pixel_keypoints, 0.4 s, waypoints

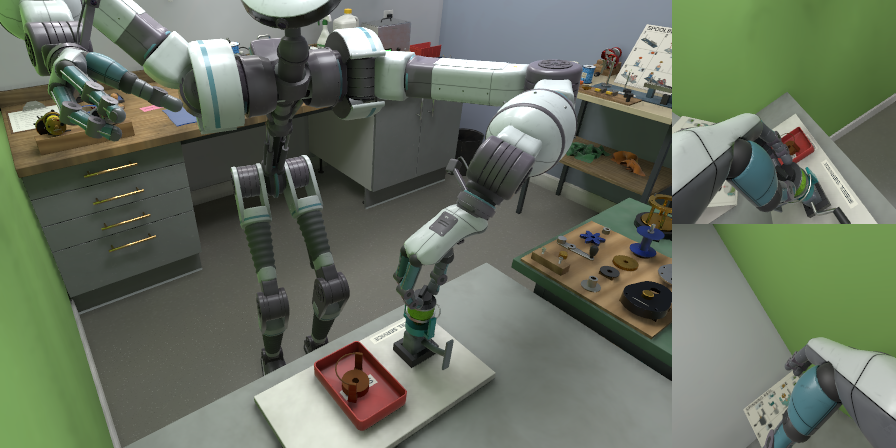R -261 -155 642, 89 46 -1, -20 36 -91, 119, tips 21 -14 152, 30 130 154, 6 130 155. L 158 120 850, 0 84 54, 84 -29 45, 25, tips 21 -36 153, 34 -81 155, 9 -82 154. Base. Camera 735, 0 -84 -54

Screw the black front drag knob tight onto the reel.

R231269500335319500276341500t500500500i500500500m500500500 L593517499594600485578597514t500485496i499507499m500507497 B500500500
